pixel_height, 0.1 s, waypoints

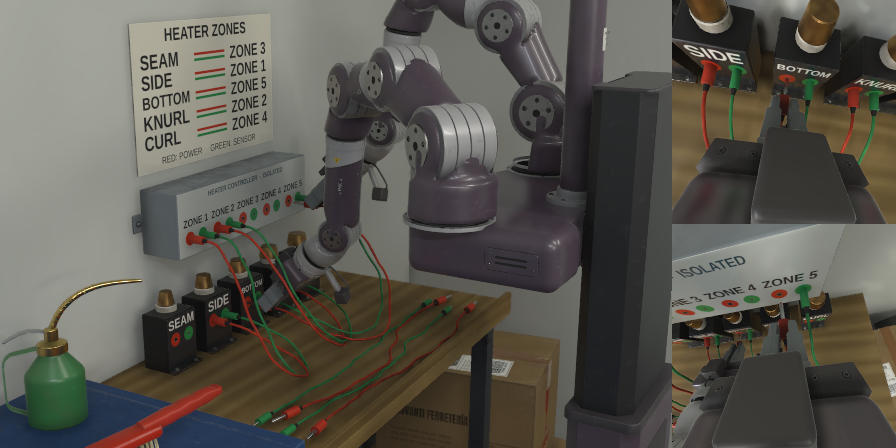R -44 443 1833, -62 70 35, 50 0 87, 13. L -131 609 1700, -61 71 36, 51 0 86, 13. Base. Camera 680, 0 26 97, 100 1 0

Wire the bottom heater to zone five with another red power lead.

R315199237500500500487 L260298071499498499487 B500500500
